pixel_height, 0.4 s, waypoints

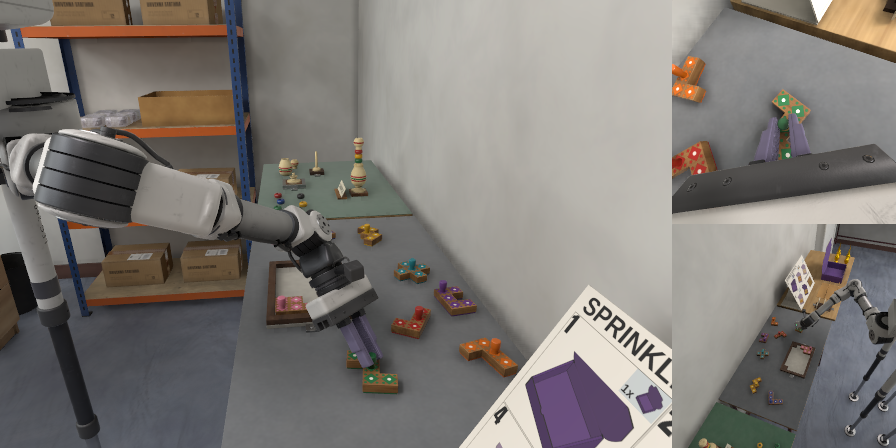R 50 469 612, 45 78 -43, -68 -1 -73, 15. Base. Camera 507, 0 36 93, 100 1 0

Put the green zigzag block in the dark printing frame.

R369325093500500500485 B500500500
